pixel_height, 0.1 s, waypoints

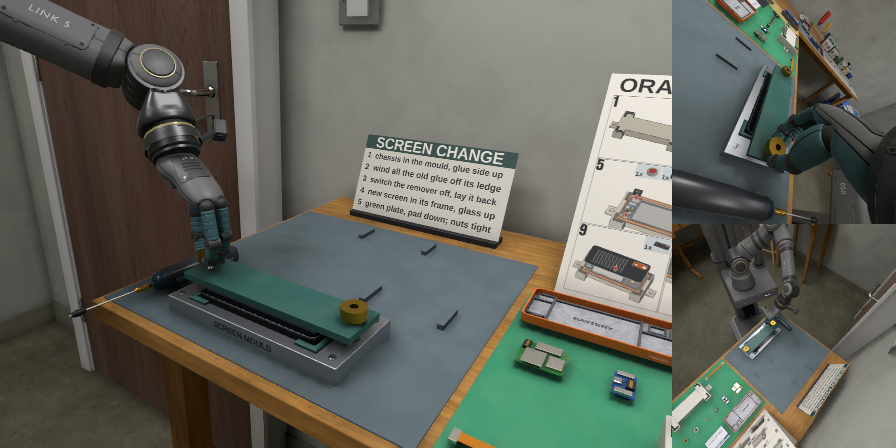R -145 226 515, 0 100 0, 59 0 -81, 19, tips 10 21 105, 21 53 106, 5 53 105. Base. Camera 286, 1 34 94, 100 -2 0

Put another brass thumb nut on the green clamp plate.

R207252059500508500485t504513497i498493498m500496499 B500500500
